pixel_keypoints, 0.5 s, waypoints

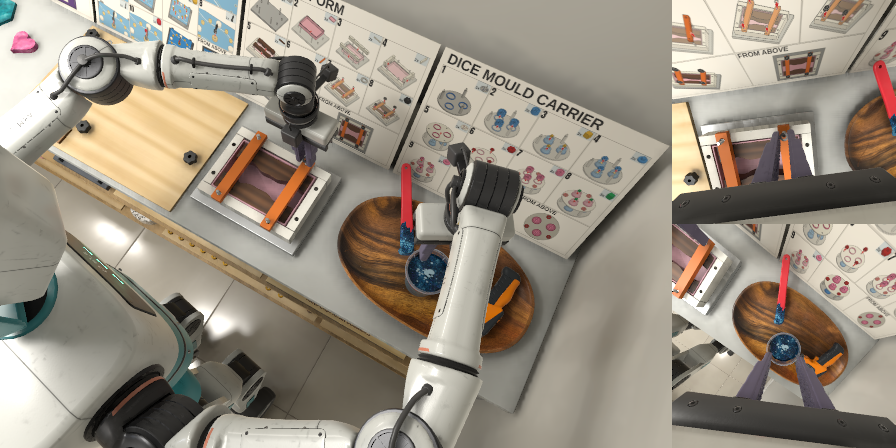R 177 48 778, 0 33 94, 100 1 -1, 45. L -63 -141 972, 0 33 94, 87 46 -16, 14. Base. Camera 962, 0 -33 -94

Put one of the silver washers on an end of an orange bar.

R621507500 L465358507475406507464397506 B500500500
